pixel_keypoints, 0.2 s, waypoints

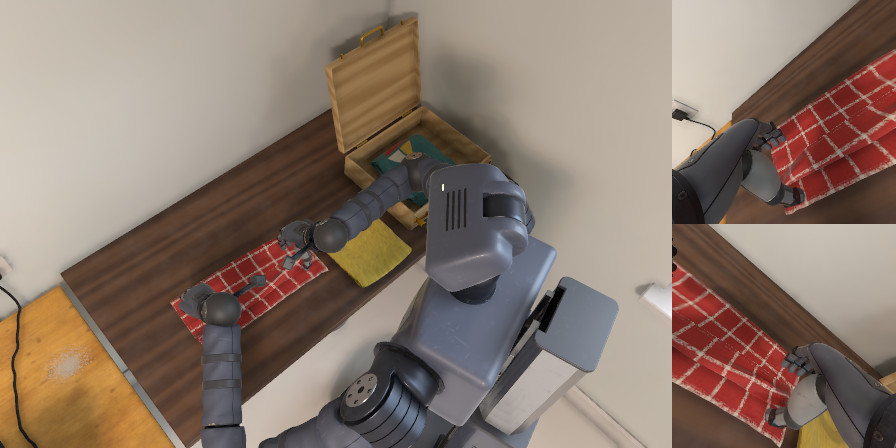R -99 78 1423, -4 57 82, -66 -63 40, 66, tips 15 7 125, 21 88 125, 4 87 126, -12 88 122, -28 90 109. L -285 204 1326, -4 57 82, 67 63 -40, 75, tips 15 -2 125, 21 -91 125, 4 -91 125, -12 -91 122, -27 -89 109. Base. Camera 1266, 4 -57 -82

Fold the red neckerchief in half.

R458506502469563502449532501t500500500i500500500m500500500r500500500l500500501 L367595502388655501363610503t500500500i500500500m500500500r500500500l499496499
